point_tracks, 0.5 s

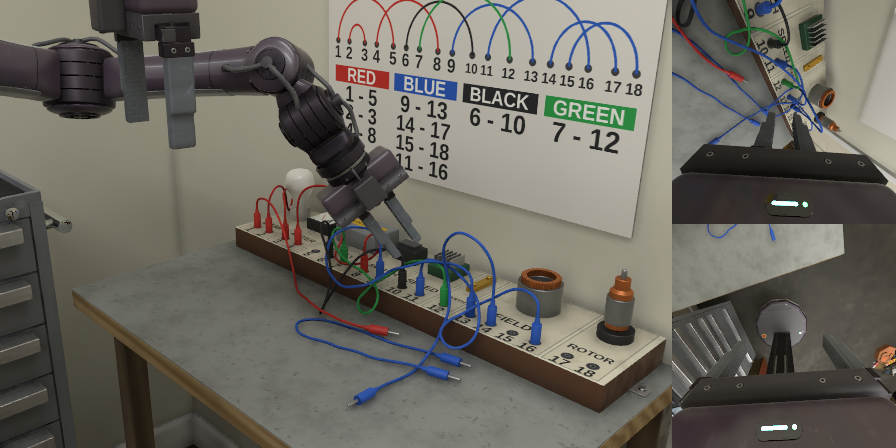R -157 -91 641, 0 94 34, 52 29 -80, 110. L 89 23 989, 58 75 31, 79 -62 3, 24. Base. Camera 512, 0 -94 -34
0: (144.8, -25.5, 0.600)
1: (134.1, 106.9, 0.693)
2: (182.7, 133.4, 0.589)
10: (350.2, 171.5, 0.952)
11: (413.9, 230.0, 0.990)
12: (388.3, 250.1, 0.989)
base: (0.000, 0.000, 0.000)

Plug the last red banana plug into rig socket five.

0: (144.8, -25.5, 0.600)
1: (134.0, 106.7, 0.693)
2: (182.6, 133.5, 0.589)
10: (346.7, 192.4, 1.000)
11: (384.9, 263.5, 1.044)
12: (370.3, 277.5, 1.010)
